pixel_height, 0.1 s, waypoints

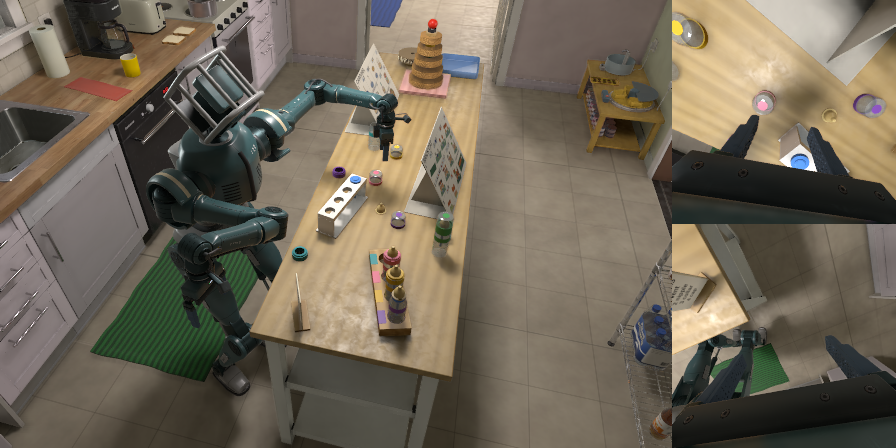R -329 1044 833, 0 100 -1, -42 -1 -91, 110. L 184 1119 1645, 0 100 0, 6 0 -100, 68. Base. Camera 1297, 0 67 74, 100 0 0

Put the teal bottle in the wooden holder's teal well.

R209305254500502500500 L380139170500472500500 B500501500
